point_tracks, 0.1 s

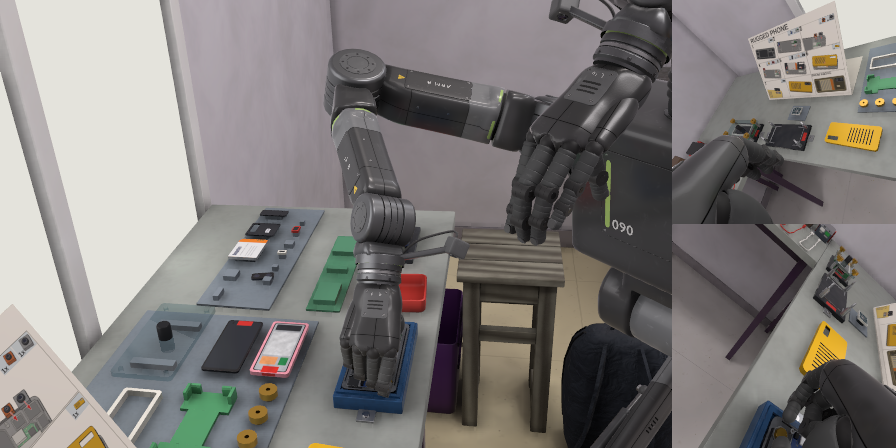R 68 217 973, 6 89 45, -21 45 -87, 5, tips 17 32 106, 18 61 108, 7 43 72, -10 41 63, -21 40 56. L 221 -17 711, 7 89 45, 84 -30 46, 96, tips 15 12 123, 21 -106 124, 4 -106 125, -13 -107 122, -28 -104 102. Base. Camera 660, -7 -89 -45
0: (383.0, 309.3, 0.920)
1: (387.2, 378.1, 0.984)
2: (384.5, 390.0, 0.963)
3: (0.017, 0.032, 0.106)
4: (0.018, 0.061, 0.108)
5: (0.007, 0.043, 0.072)
6: (-0.010, 0.041, 0.063)
7: (-0.021, 0.040, 0.056)
10: (568.1, 86.1, 0.657)
11: (598.7, 188.9, 0.738)
12: (516.9, 222.8, 0.684)
13: (0.015, 0.012, 0.123)
14: (0.021, -0.106, 0.124)
15: (0.004, -0.106, 0.125)
16: (-0.013, -0.107, 0.122)
17: (-0.028, -0.104, 0.102)
base: (0.000, 0.000, 0.000)

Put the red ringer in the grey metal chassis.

0: (382.1, 300.8, 0.914)
1: (386.4, 370.6, 0.978)
2: (383.7, 382.3, 0.957)
3: (0.017, 0.032, 0.107)
5: (0.007, 0.043, 0.073)
6: (-0.010, 0.041, 0.065)
7: (-0.021, 0.039, 0.059)
10: (568.1, 86.1, 0.657)
11: (598.7, 188.8, 0.738)
12: (516.9, 222.8, 0.684)
